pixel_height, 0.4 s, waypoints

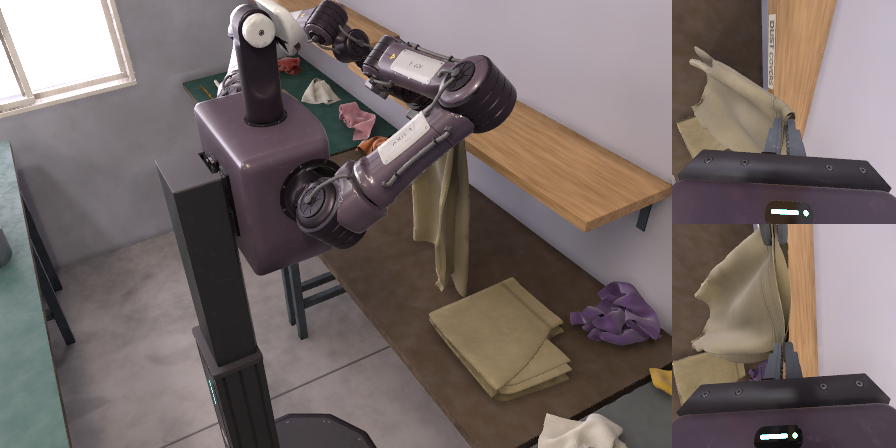R 216 669 1277, 56 66 50, 60 -74 30, 4. L 150 666 1407, 73 66 16, 60 -74 31, 6. Base. Camera 1176, -4 59 80, 100 7 0

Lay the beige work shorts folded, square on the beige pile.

R453117508500500500496 L418092510500500500501 B496508500
